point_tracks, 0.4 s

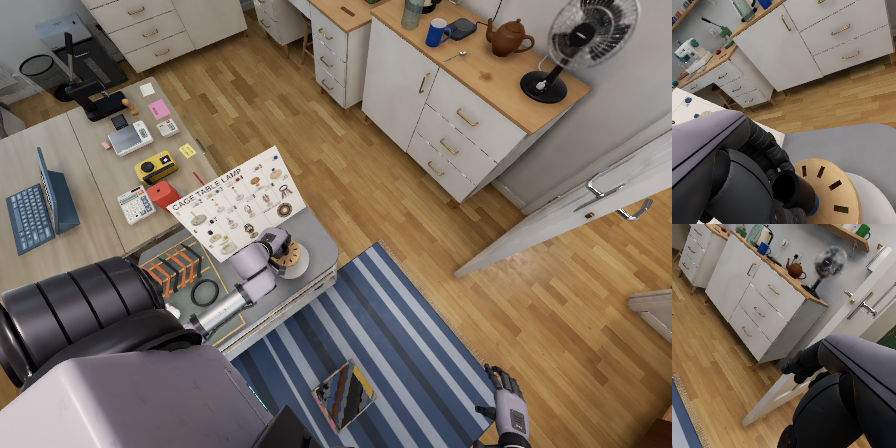R 428 473 723, 6 16 98, 39 -91 13, 96, tips 15 -12 123, 26 106 124, 5 106 125, -16 106 122, -40 102 103. L -181 84 864, -1 39 92, -30 87 -38, 29, tips 14 -24 124, 22 -68 125, 5 -67 125, -12 -41 57, -27 -39 52. Base. Head 44 67. Camera 1008, 0 -39 -92
0: (510.6, 412.1, 0.605)
1: (477.9, 408.5, 0.716)
2: (490.5, 368.1, 0.731)
3: (0.015, -0.012, 0.123)
4: (0.026, 0.106, 0.124)
5: (0.005, 0.106, 0.125)
6: (-0.016, 0.106, 0.122)
7: (-0.040, 0.102, 0.103)
10: (274.9, 235.2, 0.753)
11: (279.3, 253.9, 0.855)
12: (284.7, 241.0, 0.873)
13: (0.014, -0.024, 0.124)
14: (0.022, -0.068, 0.125)
15: (0.005, -0.067, 0.125)
16: (-0.012, -0.041, 0.057)
17: (-0.027, -0.039, 0.052)
base: (0.000, 0.000, 0.000)
head: (0.768, 1.172)

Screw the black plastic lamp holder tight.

0: (510.8, 412.1, 0.605)
1: (478.1, 408.5, 0.715)
2: (490.7, 368.1, 0.731)
4: (0.026, 0.105, 0.124)
10: (274.4, 235.7, 0.753)
11: (277.3, 249.4, 0.861)
12: (286.9, 246.1, 0.866)
13: (0.016, -0.040, 0.120)
14: (0.021, -0.060, 0.123)
15: (0.005, -0.059, 0.122)
16: (-0.012, -0.042, 0.056)
17: (-0.027, -0.040, 0.051)
